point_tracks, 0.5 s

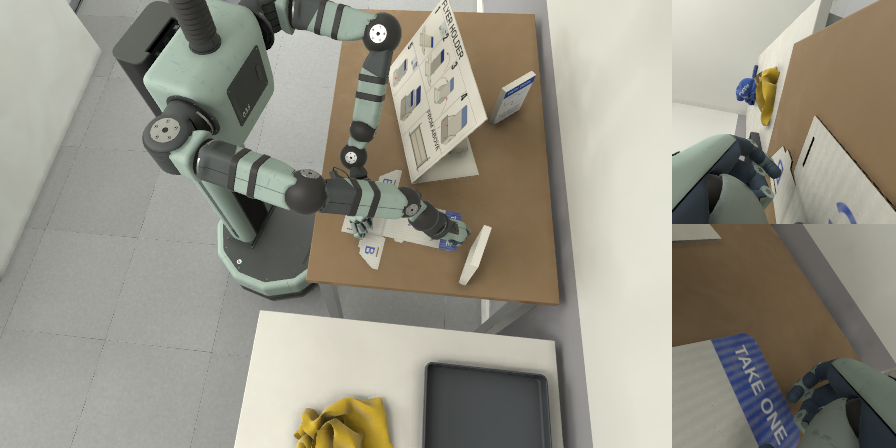R 295 38 1171, 0 41 91, 100 -5 2, 27, tips 13 12 90, 13 67 91, 5 37 62, -8 34 56. L 83 12 1203, 42 62 67, 26 -78 56, 27, tips 11 -12 90, 13 -67 91, 5 -37 62, -8 -34 56. Base. Camera 1110, -7 -41 -91
0: (457.5, 218.3, 1.062)
1: (437.3, 237.8, 1.171)
2: (455.0, 237.0, 1.172)
3: (0.013, 0.012, 0.090)
4: (0.013, 0.067, 0.091)
5: (0.005, 0.037, 0.062)
6: (-0.008, 0.034, 0.056)
10: (348.0, 198.6, 1.123)
11: (367.5, 220.7, 1.216)
12: (363.7, 234.4, 1.189)
13: (0.011, -0.012, 0.090)
14: (0.013, -0.067, 0.091)
15: (0.005, -0.037, 0.062)
16: (-0.008, -0.034, 0.056)
base: (0.000, 0.000, 0.000)

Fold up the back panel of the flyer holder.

0: (456.5, 220.3, 1.073)
1: (436.6, 239.5, 1.182)
2: (454.1, 238.7, 1.183)
5: (0.005, 0.037, 0.063)
10: (347.3, 199.1, 1.125)
11: (366.7, 220.9, 1.219)
12: (362.8, 235.0, 1.191)
13: (0.017, -0.011, 0.091)
14: (0.013, -0.068, 0.091)
15: (0.005, -0.037, 0.063)
16: (-0.008, -0.033, 0.056)
